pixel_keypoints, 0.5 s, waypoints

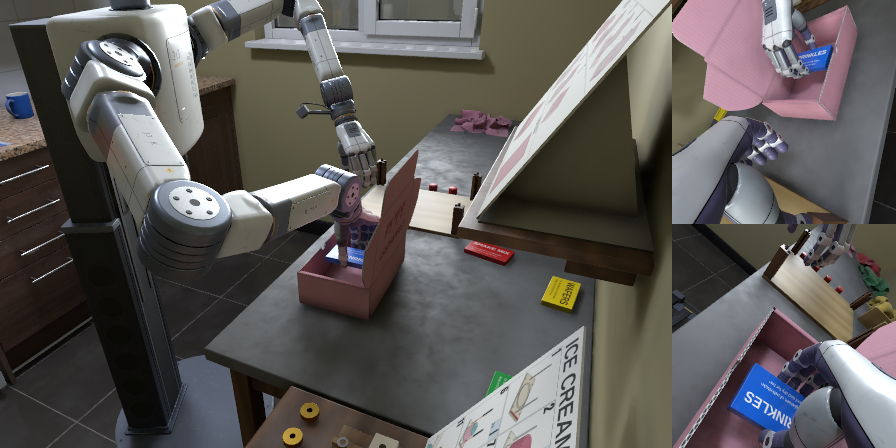R 33 62 1021, 2 88 47, 41 -43 80, 51, tips 15 12 125, 21 78 126, 4 78 126, -13 78 122, -28 90 109. L 45 -115 1218, 9 87 49, -38 -43 82, 70, tips 15 -4 124, 21 -89 125, 4 -89 125, -13 -90 122, -27 -88 109. Base. Camera 602, -2 -88 -47

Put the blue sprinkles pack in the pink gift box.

R515499524511581530520561517t500514499i500493499m499496499r500498500l500500500 L513363500t500500500i500500500m500500500r500500500l499496499
